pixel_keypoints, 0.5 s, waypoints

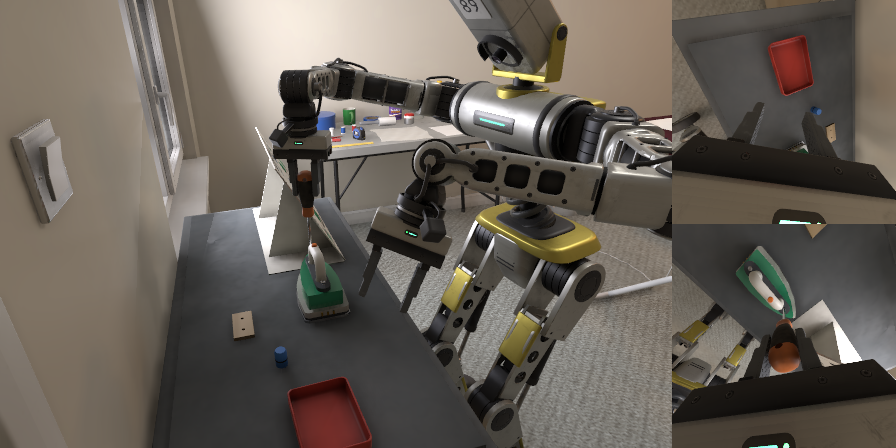R -63 -72 928, 5 90 44, -98 -5 21, 33. L 73 106 659, -33 92 24, -93 -36 9, 54. Base. Camera 574, -4 -90 -43

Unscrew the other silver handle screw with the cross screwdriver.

R467363501474445514467450487 L577495500 B500500500
